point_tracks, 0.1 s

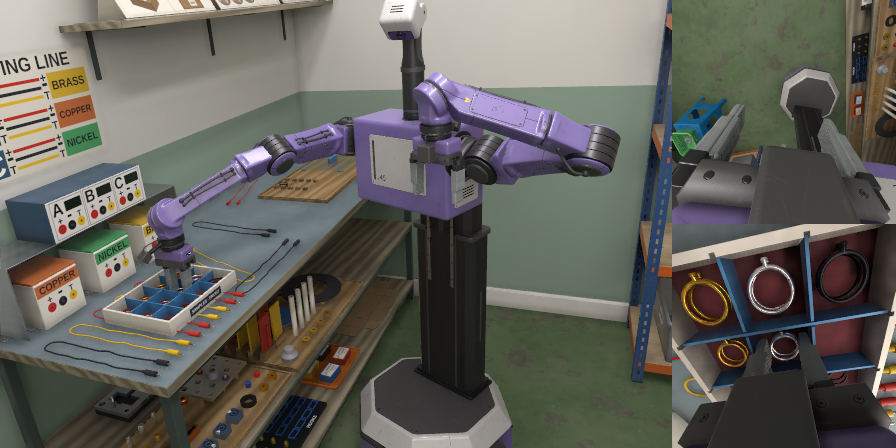R -415 173 1517, 8 92 37, 91 9 -40, 36. L 221 -68 1232, 8 93 37, -68 -22 70, 94. Base. Camera 714, -8 -92 -37
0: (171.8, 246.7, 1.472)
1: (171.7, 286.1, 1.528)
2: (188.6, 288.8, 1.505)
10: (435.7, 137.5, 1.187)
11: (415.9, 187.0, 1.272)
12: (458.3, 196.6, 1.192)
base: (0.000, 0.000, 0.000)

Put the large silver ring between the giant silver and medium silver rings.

0: (171.9, 247.1, 1.472)
1: (169.5, 286.1, 1.531)
2: (190.9, 289.6, 1.503)
10: (435.4, 137.5, 1.188)
11: (415.7, 187.0, 1.272)
12: (458.1, 196.6, 1.192)
